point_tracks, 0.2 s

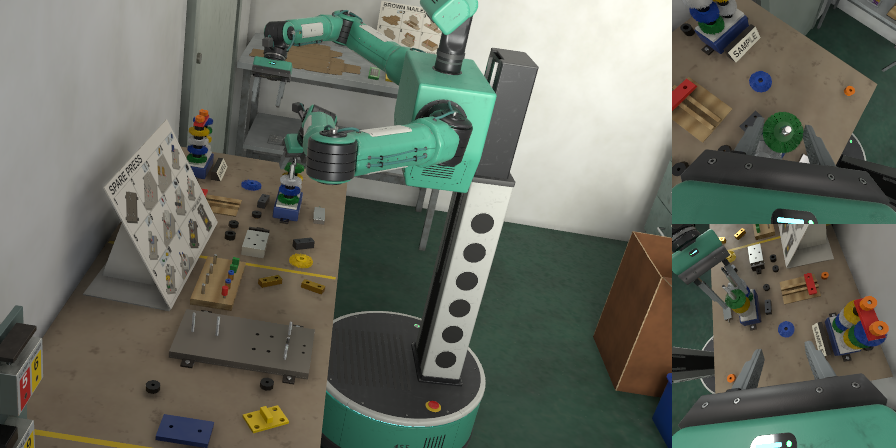R -203 -358 2242, -18 97 -14, -98 -18 2, 60. L -115 -165 2123, -35 45 82, 91 -6 42, 59. Base. Camera 1771, 15 -88 -46
0: (273.0, 60.7, 2.259)
1: (278.8, 102.1, 2.241)
2: (251.6, 97.3, 2.243)
10: (307.3, 139.8, 2.024)
11: (306.6, 162.8, 2.140)
12: (279.8, 163.6, 2.106)
base: (0.000, 0.000, 0.000)

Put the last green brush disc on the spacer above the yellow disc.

0: (273.0, 60.8, 2.259)
1: (275.7, 101.6, 2.242)
2: (254.6, 97.9, 2.243)
10: (307.4, 139.5, 2.023)
11: (308.1, 162.5, 2.140)
12: (278.3, 163.4, 2.103)
